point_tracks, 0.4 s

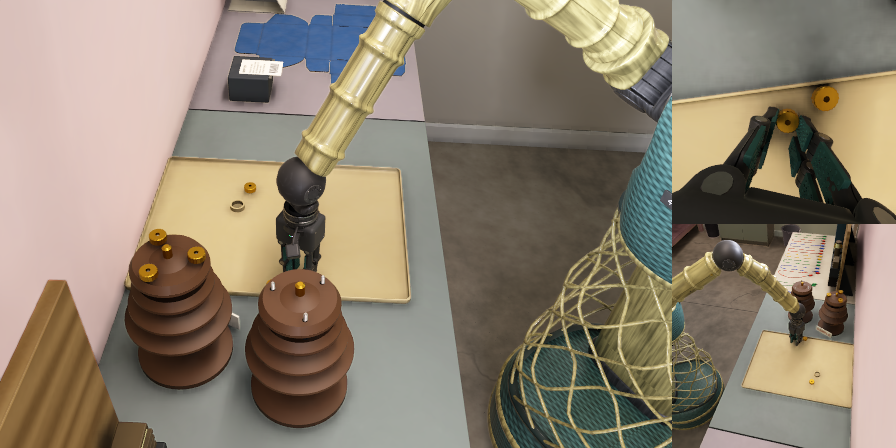R -72 92 1261, -5 72 69, -90 -33 28, 26. Base. Camera 1765, 5 -72 -69
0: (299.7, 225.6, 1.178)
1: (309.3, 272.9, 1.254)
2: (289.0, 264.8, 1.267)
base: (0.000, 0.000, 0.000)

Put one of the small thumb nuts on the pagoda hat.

0: (300.5, 200.2, 1.125)
1: (309.3, 249.6, 1.204)
2: (290.4, 244.9, 1.211)
